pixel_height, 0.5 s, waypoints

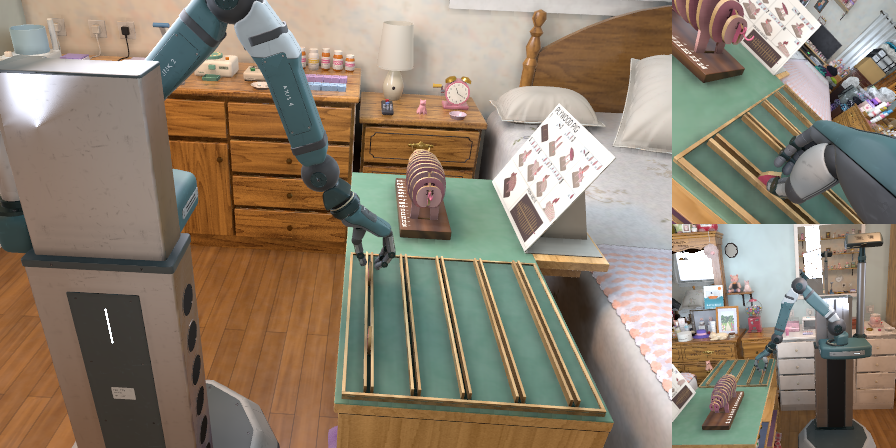R 97 640 991, 0 100 0, 100 0 -6, 16, tips 15 32 125, 21 63 125, 4 63 125. Base. Camera 706, 2 49 87, 100 -3 0

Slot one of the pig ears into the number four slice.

R369267048500500500484t500511500i500490500m500491500 B500500500
